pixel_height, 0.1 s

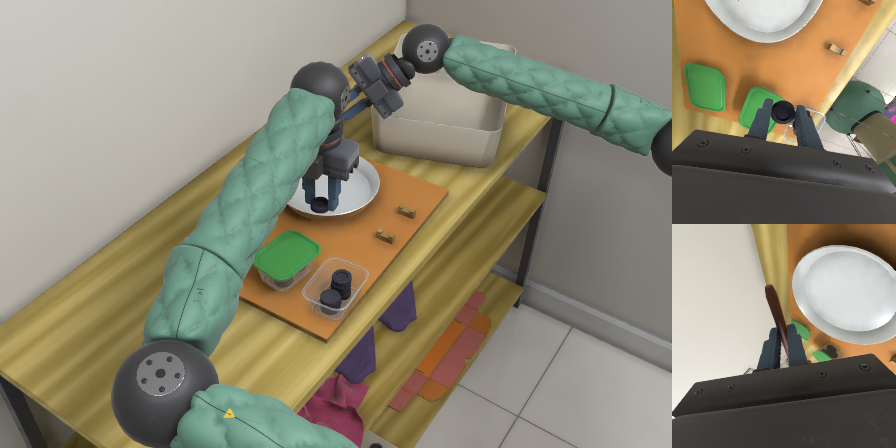R -3 820 1195, -80 57 -20, 60 76 -26, 11. L -24 826 965, 0 100 1, 90 1 -43, 32. Camera 972, 0 67 74, 100 0 0

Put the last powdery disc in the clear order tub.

R328125150502485489489 L326229123499502499494
